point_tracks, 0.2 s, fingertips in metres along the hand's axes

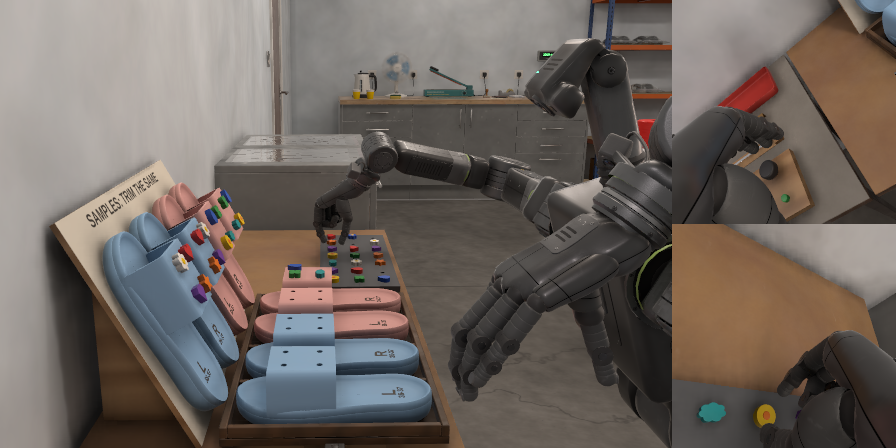R -7 31 1482, 1 97 23, -92 -8 38, 16, tips 15 25 124, 15 69 126, 6 44 75, -10 40 66, -22 39 60. L 163 121 538, 0 97 24, 100 -1 2, 96, tips 15 12 123, 21 -106 124, 4 -106 125, -13 -107 122, -28 -104 102. Base. Camera 432, 0 -97 -24
0: (331.0, 184.2, 1.454)
1: (339.1, 237.6, 1.475)
2: (324.4, 236.2, 1.489)
3 thumb: (0.015, 0.025, 0.124)
4 index: (0.015, 0.069, 0.126)
5 middle: (0.006, 0.044, 0.075)
6 ring: (-0.010, 0.040, 0.066)
7 little: (-0.022, 0.039, 0.060)
10: (545.2, 229.2, 0.510)
11: (604.5, 370.8, 0.539)
12: (463.3, 372.2, 0.537)
13 thumb: (0.015, 0.012, 0.123)
14 index: (0.021, -0.106, 0.124)
15 middle: (0.004, -0.106, 0.125)
16 ring: (-0.013, -0.107, 0.122)
17 little: (-0.028, -0.104, 0.102)
base: (0.000, 0.000, 0.000)

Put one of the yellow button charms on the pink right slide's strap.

0: (331.4, 195.1, 1.468)
1: (338.8, 248.0, 1.489)
2: (324.3, 246.3, 1.503)
4 index: (0.015, 0.068, 0.126)
5 middle: (0.006, 0.043, 0.074)
7 little: (-0.021, 0.039, 0.060)
10: (545.2, 229.4, 0.510)
11: (604.5, 371.0, 0.539)
12: (463.3, 372.4, 0.537)
